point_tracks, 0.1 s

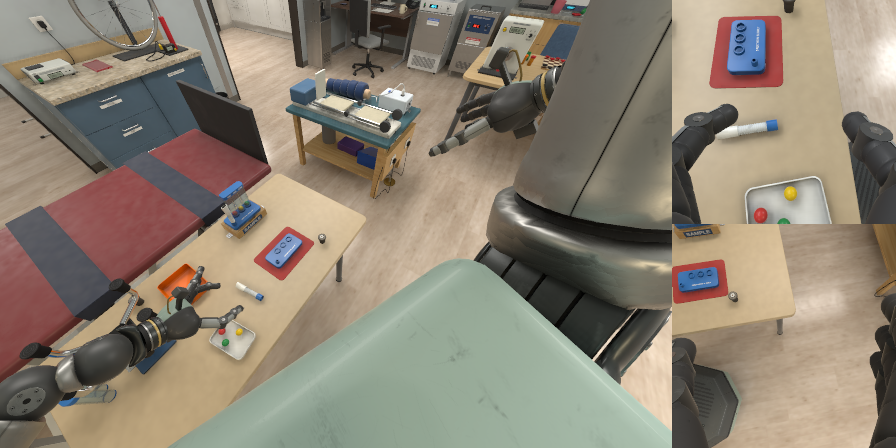R 257 -200 490, -48 5 88, 66 -65 39, 126, tips 0 -75 145, 23 74 147, 0 74 147, -23 74 147. L -295 193 591, 47 -17 87, 78 54 -31, 76, tips 0 53 145, 23 -99 133, 0 -41 147, -23 -99 133. Base. Head -32 53. Camera 1592, 0 -59 -80
0: (518.3, 103.4, 0.385)
1: (436.7, 148.8, 0.461)
2: (466.8, 116.3, 0.518)
3: (0.000, -0.075, 0.145)
4: (0.023, 0.074, 0.147)
5: (0.000, 0.074, 0.147)
6: (-0.023, 0.074, 0.147)
10: (173.5, 321.5, 0.487)
11: (234.8, 308.1, 0.576)
12: (212.0, 284.9, 0.606)
13: (0.000, 0.053, 0.145)
14: (0.023, -0.099, 0.133)
15: (0.000, -0.041, 0.147)
16: (-0.023, -0.099, 0.133)
base: (0.000, 0.000, 0.000)
head: (-0.552, 0.933)

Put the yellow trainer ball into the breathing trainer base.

0: (518.2, 103.4, 0.385)
1: (436.6, 148.9, 0.461)
2: (466.7, 116.4, 0.518)
10: (185.5, 335.7, 0.512)
11: (237.0, 318.5, 0.615)
12: (216.6, 303.0, 0.634)
13: (0.000, 0.044, 0.145)
14: (0.023, -0.102, 0.129)
15: (0.000, -0.029, 0.147)
16: (-0.023, -0.102, 0.129)
